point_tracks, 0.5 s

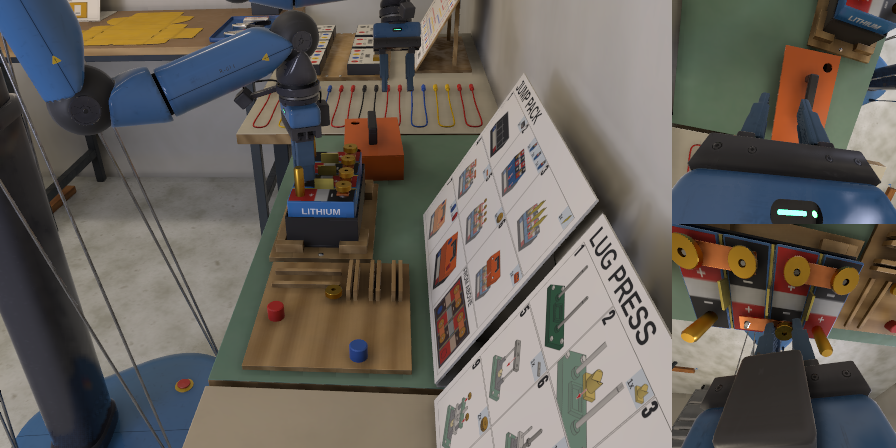R -54 -93 1054, 4 86 50, 25 48 -84, 25. L 127 -286 1279, 3 99 11, -100 2 4, 40. Base. Camera 570, -4 -86 -51
0: (298.2, 100.6, 0.993)
1: (300.6, 163.2, 1.073)
2: (305.9, 173.8, 1.035)
10: (395.4, 24.7, 1.266)
11: (381.6, 85.0, 1.281)
12: (411.0, 84.1, 1.278)
base: (0.000, 0.000, 0.000)

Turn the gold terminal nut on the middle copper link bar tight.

0: (297.5, 100.4, 0.993)
1: (310.0, 165.0, 1.063)
2: (295.4, 171.2, 1.045)
10: (395.4, 24.6, 1.266)
11: (381.6, 84.9, 1.281)
12: (411.0, 84.0, 1.278)
